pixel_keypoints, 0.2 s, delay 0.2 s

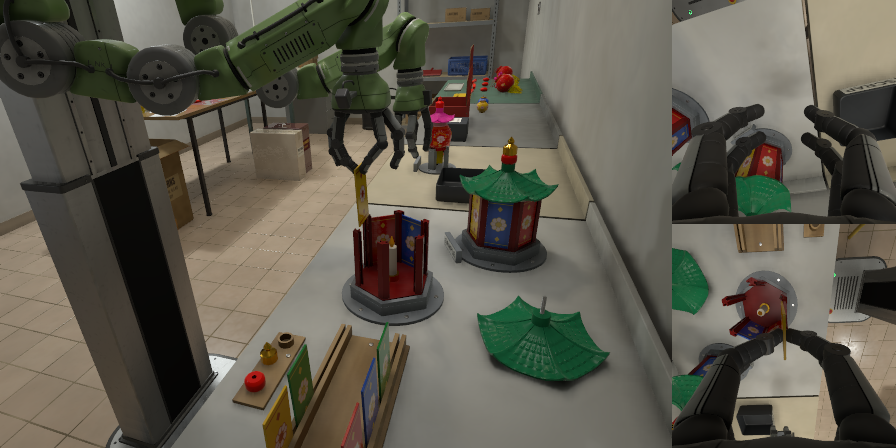R 47 -105 735, 6 90 43, -94 -10 34, 0, tips 19 -6 146, 18 8 146, -18 51 146, -18 -51 147. L 188 -182 1026, 12 91 39, 56 -39 73, 44, tips 18 30 147, 18 -30 146, -18 -30 147, -18 30 147. Base. Camera 473, -6 -90 -43

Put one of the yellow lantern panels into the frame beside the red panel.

R520302505528408505517407505t500514493i500481490m500500501r500500500 L573310500582380503569392497i500500500m500500499r500500500 B500500500
